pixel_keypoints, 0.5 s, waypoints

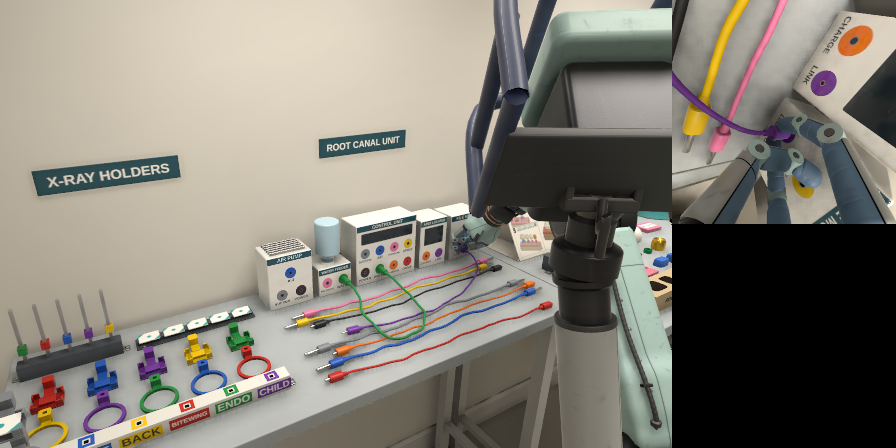R 352 64 1247, -31 53 79, -40 -83 39, 21, tips 0 28 102, 12 -5 142, -13 -6 142. Base. Camera 553, -2 -93 -36

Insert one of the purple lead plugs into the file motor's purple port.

R646500502627544500617521503t500500500i511506499m491507499 B500500500
